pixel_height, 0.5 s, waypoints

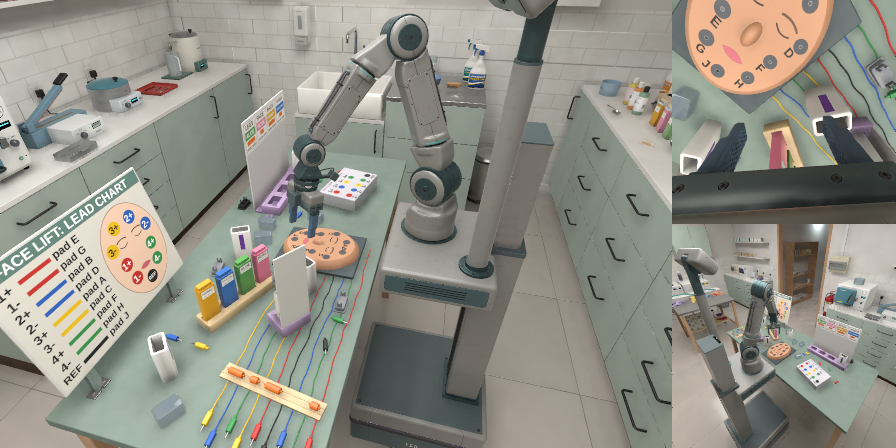R -103 664 927, -14 99 -10, 62 1 -78, 82. Base. Camera 831, -1 58 81, 100 1 0

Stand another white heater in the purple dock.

R302252133500486500500 B500500500
